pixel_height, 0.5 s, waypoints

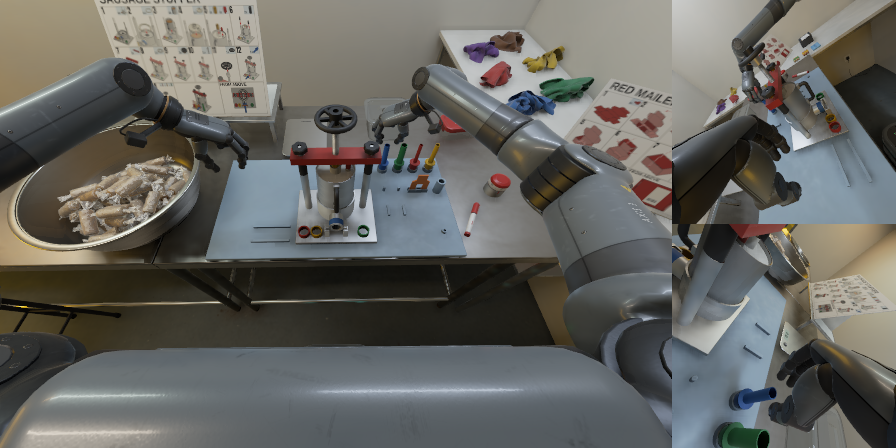R 167 505 623, 7 97 23, -97 1 24, 32, tips 17 22 123, 26 71 125, 6 71 124, -13 40 67. L -262 421 428, 0 100 0, -95 0 -32, 42, tips 17 -17 123, 26 -77 124, 6 -76 124, -13 -41 66. Base. Head 0 58. Camera 654, 0 85 52, 100 0 0

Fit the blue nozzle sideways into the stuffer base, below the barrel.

R386147116502500501491t500504500i500493499m500494500r500500500 L227163233500500500499t500500500i500500500m500500500r500500499 B500500500
